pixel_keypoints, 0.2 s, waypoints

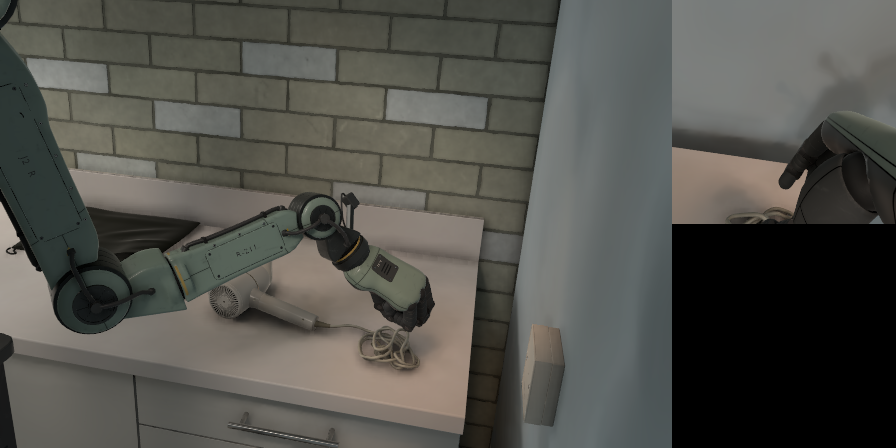R 116 157 1179, 14 68 72, 90 22 -38, 21, tips 20 28 148, 20 84 150, 8 52 89, -14 48 80. Camera 671, 4 -93 -37

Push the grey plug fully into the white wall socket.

R570577492558636492578641499t500501500i500497500m500501500r500501500
